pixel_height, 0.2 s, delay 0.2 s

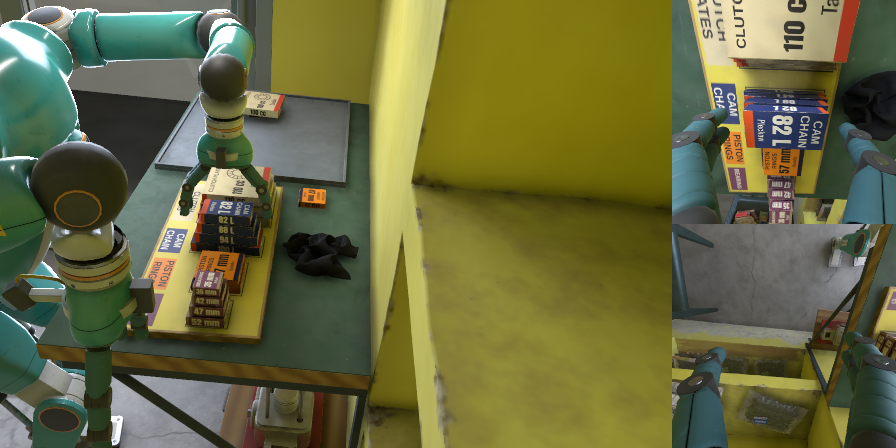R -183 489 391, 0 100 -1, -11 1 99, 126, tips 0 -75 146, 12 74 147, -12 74 147. L -141 561 829, 0 100 0, 100 0 -2, 123, tips 0 71 145, 12 -69 146, -12 -70 146. Base. Camera 654, 5 57 82, 100 -9 0

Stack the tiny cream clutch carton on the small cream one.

Ri500500500m500500500 L226205097500500500501t500500501i500500500m500501500 B500500500
